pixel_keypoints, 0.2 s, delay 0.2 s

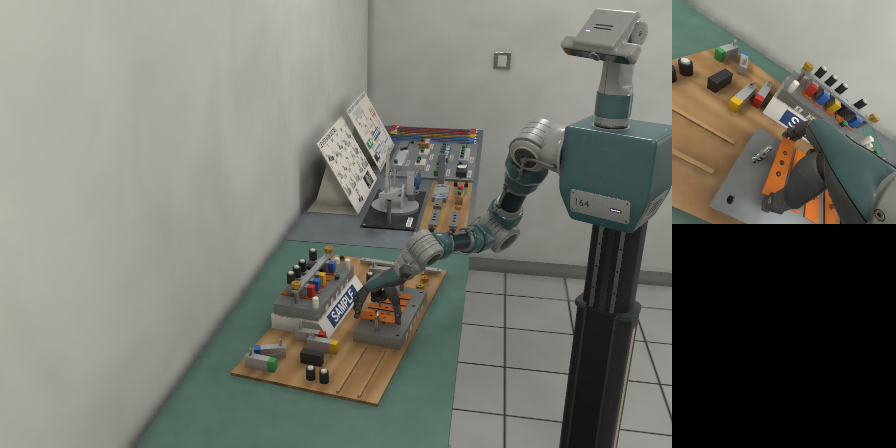R 108 234 1811, -2 95 32, -93 -14 34, 91, tips 15 -4 124, 24 102 125, 6 102 125, -10 41 62, -22 40 56. Base. Camera 959, -1 -93 -38

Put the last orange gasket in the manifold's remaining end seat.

R542575502559646503524636501t501505501i500497501m500498500r500501498l500500498
